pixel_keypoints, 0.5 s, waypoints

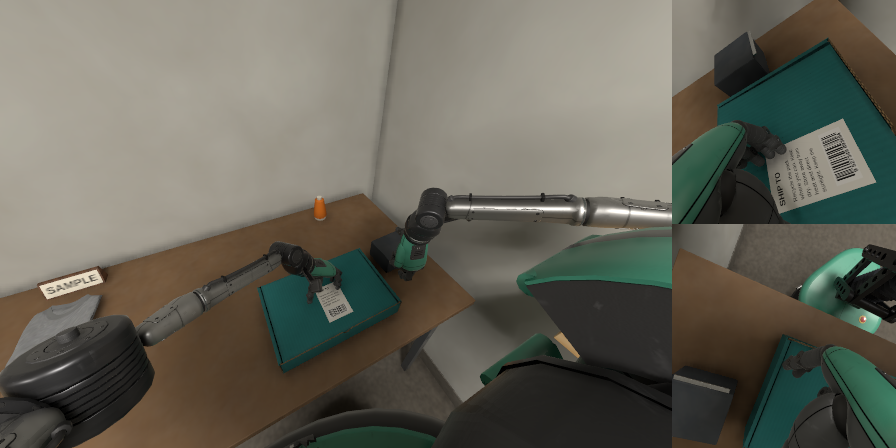R 180 75 616, -14 1 99, 12 99 0, 96, tips 15 -12 123, 24 106 124, 6 106 126, -10 40 66, -21 39 59. L -37 206 675, -7 82 57, -80 29 -52, 84, tips 15 2 125, 21 -95 125, 4 -100 125, -12 -97 122, -28 -97 106. Base. Head -26 41. Camera 688, 0 -75 -66

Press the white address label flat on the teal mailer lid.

R587548501t500500500i500500500m500500500r500500500l500500500 L493565481473622477505596486t500500500i500500500m501501501r500501500l500500500 B500500500
